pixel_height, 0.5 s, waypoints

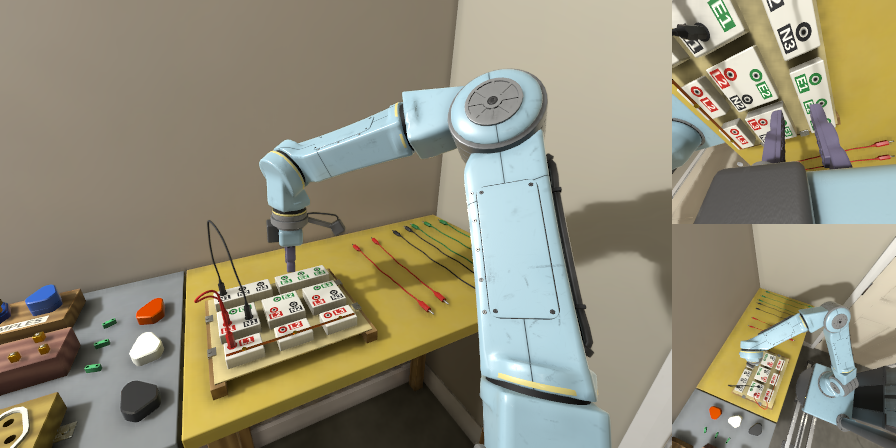R -103 323 531, -8 100 -2, -23 0 97, 27. Camera 426, -2 41 91, 100 4 0

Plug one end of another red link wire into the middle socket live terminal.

R336266098499554456500
